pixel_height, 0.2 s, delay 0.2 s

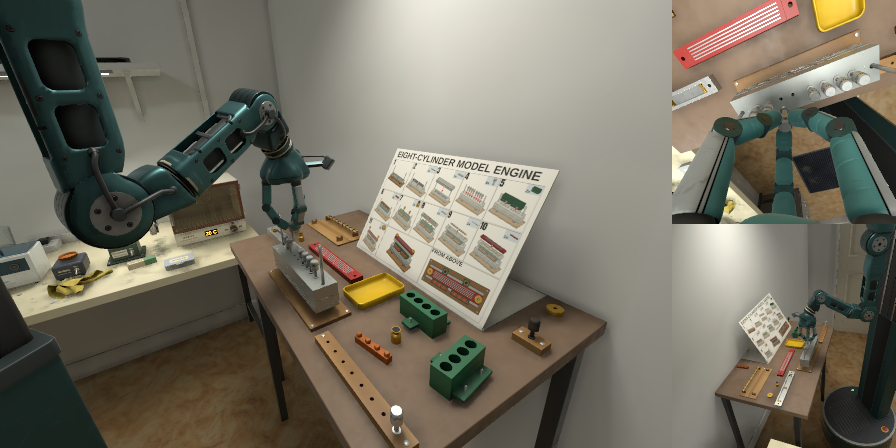R -113 232 619, 0 100 0, -37 0 -93, 10, tips 0 -12 152, 12 7 152, -12 7 152. Base. Camera 395, -3 37 93, 100 7 0

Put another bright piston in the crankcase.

R290233134501498500490t500508496i489493493m510494494 B500500500
